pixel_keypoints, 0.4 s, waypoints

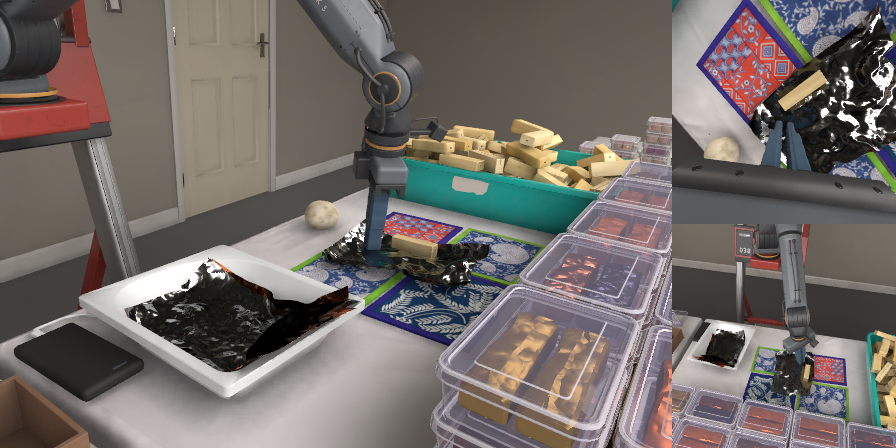R 63 27 901, -8 85 52, 13 52 -84, 8. Camera 352, 4 -94 -34

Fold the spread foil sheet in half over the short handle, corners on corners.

R542424515531505525537532497
